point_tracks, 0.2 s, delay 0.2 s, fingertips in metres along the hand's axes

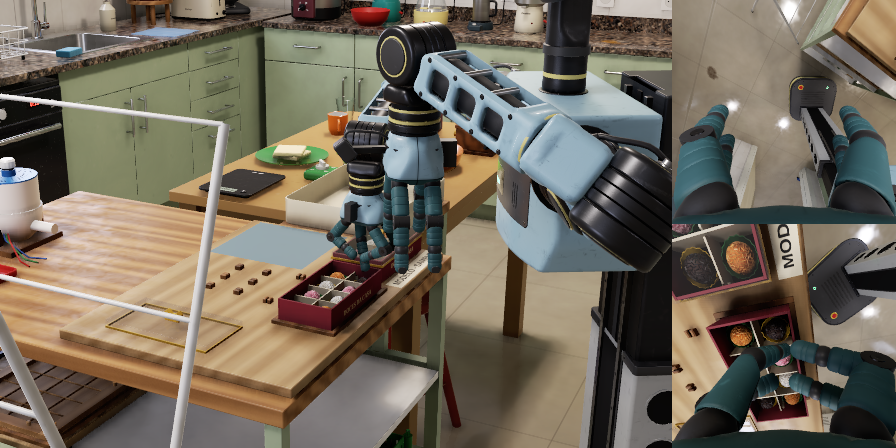R 51 69 1686, -1 94 33, 79 21 -58, 0, tips 1 0 132, 19 13 106, -19 12 106, -19 -13 105. L 88 20 1137, 0 94 33, -5 -33 94, 112, tips 19 66 131, 19 -66 131, -19 -66 131, -19 66 131. Base. Camera 708, 0 -94 -33
0: (365.1, 197.3, 1.647)
1: (359.4, 261.3, 1.692)
2: (368.6, 264.0, 1.681)
3 thumb: (0.001, 0.000, 0.132)
4 index: (0.019, 0.013, 0.106)
5 middle: (-0.019, 0.012, 0.106)
6 ring: (-0.019, -0.013, 0.105)
10: (412.8, 141.2, 1.097)
11: (403.3, 221.5, 1.199)
12: (417.4, 260.6, 1.075)
13 thumb: (0.019, 0.066, 0.131)
14 index: (0.019, -0.066, 0.131)
15 middle: (-0.019, -0.066, 0.131)
16 ring: (-0.019, 0.066, 0.131)
base: (0.000, 0.000, 0.000)

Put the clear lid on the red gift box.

0: (365.1, 210.4, 1.653)
1: (359.4, 273.8, 1.698)
2: (368.6, 276.6, 1.687)
4 index: (0.019, 0.013, 0.105)
5 middle: (-0.019, 0.013, 0.106)
6 ring: (-0.019, -0.012, 0.106)
10: (412.9, 141.3, 1.097)
11: (403.3, 221.6, 1.198)
12: (417.4, 260.8, 1.074)
